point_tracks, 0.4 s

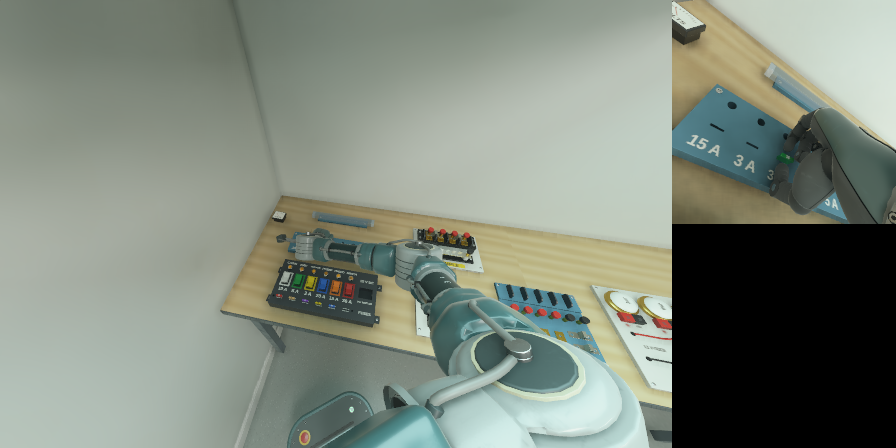R -66 93 893, 2 56 83, 28 -80 54, 7, tips 17 31 106, 18 64 108, 6 43 74, -10 40 66, -21 39 59. Base. Camera 750, 0 -66 -75
0: (315.6, 230.1, 0.794)
1: (317.3, 249.2, 0.885)
2: (319.6, 243.4, 0.900)
3: (0.017, 0.031, 0.106)
4: (0.018, 0.064, 0.108)
5: (0.006, 0.043, 0.074)
6: (-0.010, 0.040, 0.066)
7: (-0.021, 0.039, 0.059)
base: (0.000, 0.000, 0.000)

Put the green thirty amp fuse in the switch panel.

0: (315.6, 230.2, 0.794)
1: (317.6, 248.5, 0.888)
2: (319.3, 244.3, 0.899)
3: (0.017, 0.036, 0.106)
4: (0.018, 0.059, 0.108)
5: (0.006, 0.044, 0.074)
